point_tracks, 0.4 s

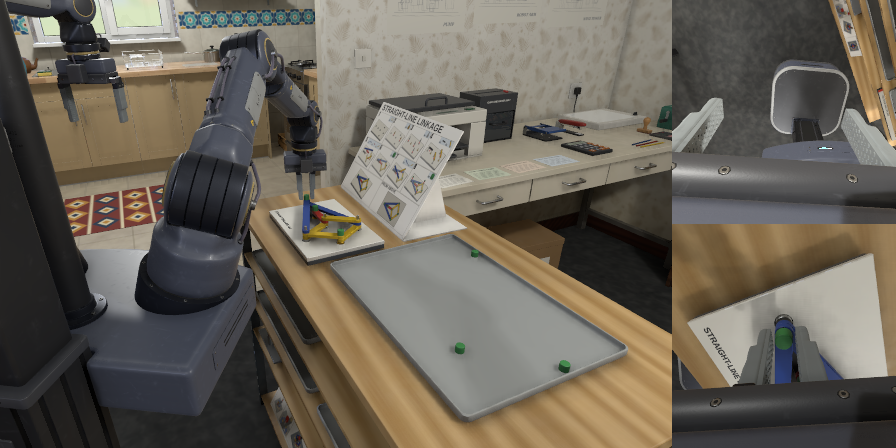R -82 -82 1278, 1 91 42, 99 -8 13, 20. L -530 -240 1028, 2 91 42, 99 4 -14, 110. Base. Camera 536, -2 -91 -42
0: (303.6, 151.4, 1.228)
1: (298.2, 193.9, 1.275)
2: (312.7, 192.9, 1.281)
10: (83.6, 58.5, 0.977)
11: (124.1, 115.7, 1.019)
12: (70.6, 115.1, 1.037)
base: (0.000, 0.000, 0.000)

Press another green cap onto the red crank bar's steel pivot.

0: (303.5, 151.3, 1.228)
1: (296.7, 193.9, 1.275)
2: (313.9, 192.8, 1.281)
10: (83.9, 58.6, 0.977)
11: (124.4, 115.7, 1.019)
12: (70.8, 115.1, 1.037)
